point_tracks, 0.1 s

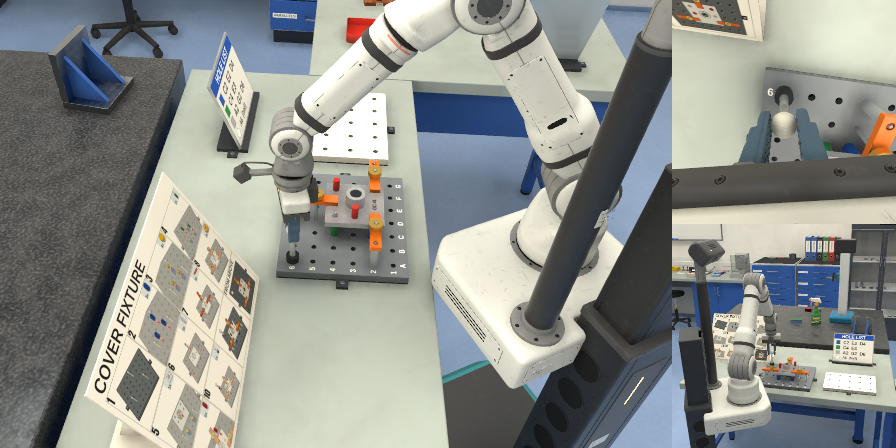R -82 11 1209, -4 71 70, -20 -70 69, 24. Base. Camera 1816, 4 -71 -70
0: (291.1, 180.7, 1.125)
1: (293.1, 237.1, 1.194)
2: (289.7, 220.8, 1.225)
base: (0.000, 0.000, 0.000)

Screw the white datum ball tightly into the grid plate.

0: (291.2, 180.7, 1.125)
1: (292.9, 235.7, 1.197)
2: (290.0, 222.2, 1.222)
